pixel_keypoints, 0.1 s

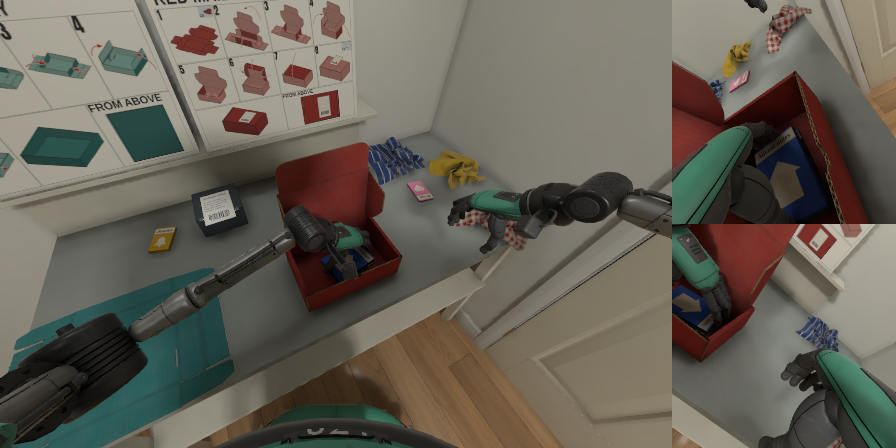R 286 20 554, -3 63 78, -50 -68 53, 70, tips 16 4 124, 21 89 125, 4 89 125, -12 90 122, -28 92 108. L 23 94 633, -7 64 76, -77 45 -45, 96, tips 3 2 124, 22 -120 116, 4 -121 118, -13 -120 115, -28 -114 95. Base. Head 0 45. Camera 1363, 0 -66 -75

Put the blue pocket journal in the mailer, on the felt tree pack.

R659453500647533503616493497t500500500i500500500m500500499r500500500l500500500 L515511496491575496526538496t500502499i500497498m500497498r500497498l500498498 B500500500
